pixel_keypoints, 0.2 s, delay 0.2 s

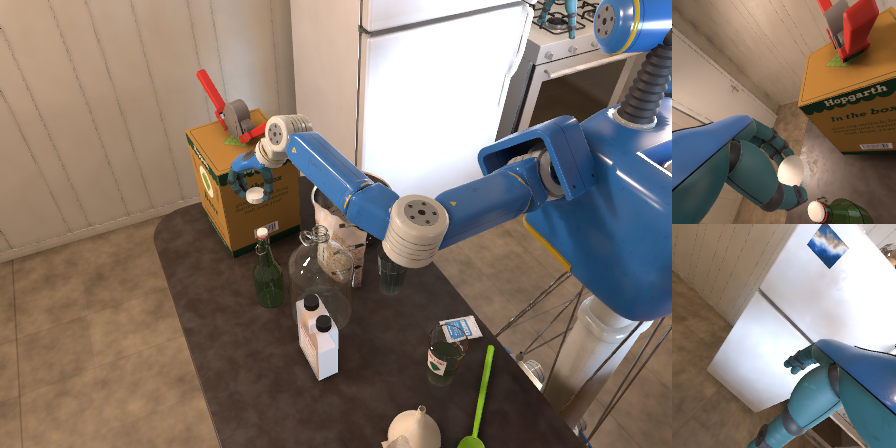R 615 -550 1467, 0 72 69, -45 -62 65, 96, tips 15 -12 123, 21 106 124, 4 106 125. L -186 -70 1192, 0 72 70, 95 23 -23, 36, tips 15 -18 125, 24 -70 126, 7 -69 126. Base. Camera 2017, 0 -72 -69

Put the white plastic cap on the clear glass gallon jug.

R731142500 L420369511433436512416430509t501492499i499505499m500504499 B500500500
